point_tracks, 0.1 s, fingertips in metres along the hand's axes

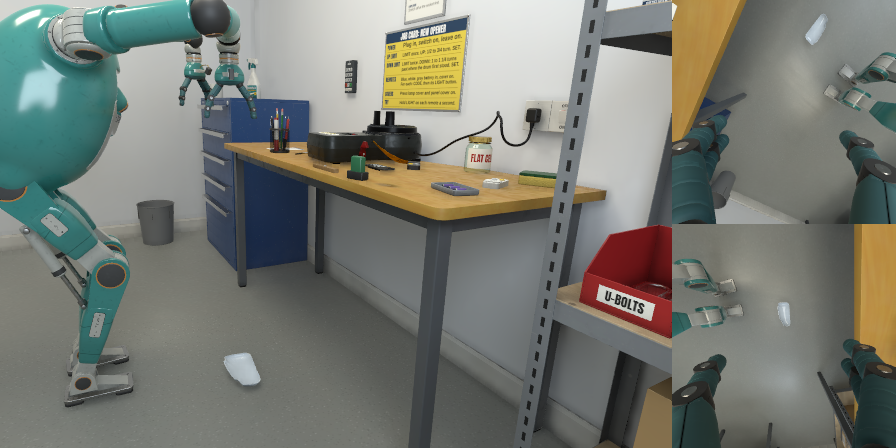R -333 -350 1385, -3 97 26, 93 -7 36, 126, tips 0 -73 145, 12 72 147, -12 72 146. L -550 -479 1720, -3 96 27, -51 22 -83, 124, tips 0 71 145, 12 -70 146, -12 -70 147. Base. Camera 936, 3 -97 -26
0: (228.6, 72.9, 1.353)
1: (206.1, 112.3, 1.358)
2: (252.9, 113.2, 1.411)
3 thumb: (0.000, -0.073, 0.145)
4 index: (0.012, 0.072, 0.147)
5 middle: (-0.012, 0.072, 0.146)
10: (193.7, 69.2, 1.688)
11: (180.9, 101.0, 1.660)
12: (209.1, 101.7, 1.780)
13 thumb: (0.000, 0.071, 0.145)
14 index: (0.012, -0.070, 0.146)
15 middle: (-0.012, -0.070, 0.147)
base: (0.000, 0.000, 0.000)

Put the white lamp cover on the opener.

0: (228.6, 73.5, 1.354)
1: (206.1, 112.9, 1.359)
2: (253.0, 113.8, 1.411)
10: (193.7, 69.7, 1.689)
11: (180.9, 101.6, 1.660)
12: (209.1, 102.2, 1.781)
